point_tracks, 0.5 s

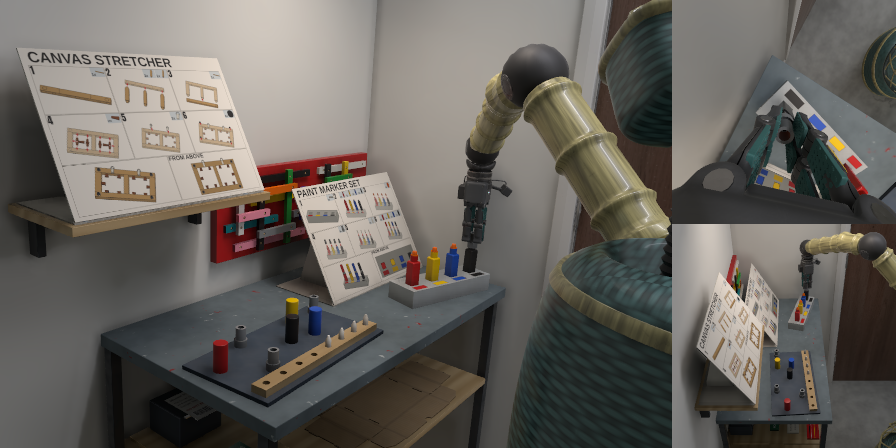R 366 28 1641, -5 97 24, -42 20 -89, 18. Base. Camera 1368, 5 -97 -25
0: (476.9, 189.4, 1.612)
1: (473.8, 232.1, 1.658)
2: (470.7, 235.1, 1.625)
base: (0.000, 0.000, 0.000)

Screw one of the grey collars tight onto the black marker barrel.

0: (476.9, 189.1, 1.612)
1: (475.2, 232.9, 1.646)
2: (469.7, 233.7, 1.636)
